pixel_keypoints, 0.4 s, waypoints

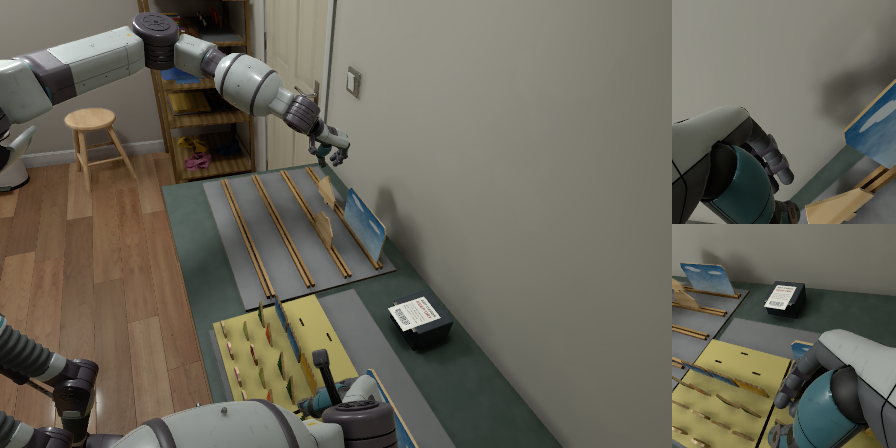R -32 296 675, -63 34 70, 74 -1 67, 19, tips 21 38 153, 30 78 154, 6 78 154. L -22 -207 1341, -18 48 86, -90 26 -34, 20, tips 21 -38 153, 30 -78 154, 6 -78 155. Base. Camera 881, 9 -78 -62

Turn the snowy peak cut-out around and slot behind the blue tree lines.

R529757501473767503488757498t500500501i500500500m500500501 L499380546489415545497412542t500500500i500500500m500500500 B500500500
